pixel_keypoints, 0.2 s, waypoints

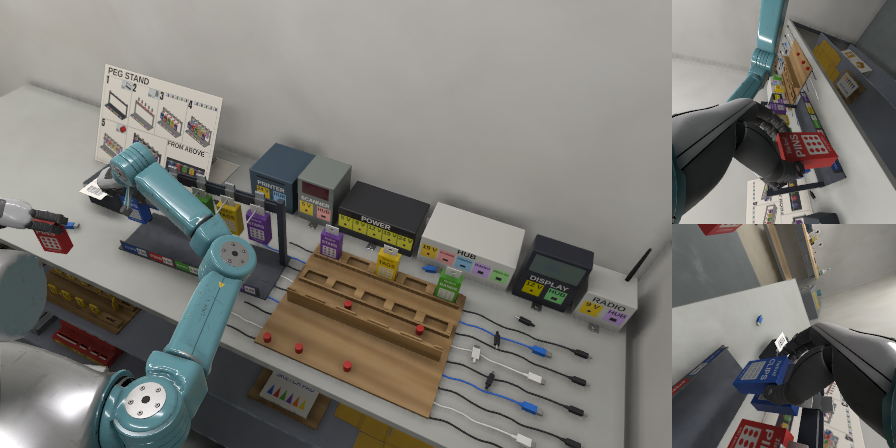R -497 -65 1137, 5 37 93, -94 -30 17, 48, tips 15 15 124, 21 78 125, 4 78 125. L -595 4 963, 12 21 97, -99 -6 13, 48, tips 15 -15 124, 22 -77 125, 4 -78 125. Base. Camera 948, 5 -71 -70

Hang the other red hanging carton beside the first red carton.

R271423501305463502285453499t500508499i500495499m500496499 L162481500198500499222503501t500492499i500505499m500504499 B500500500
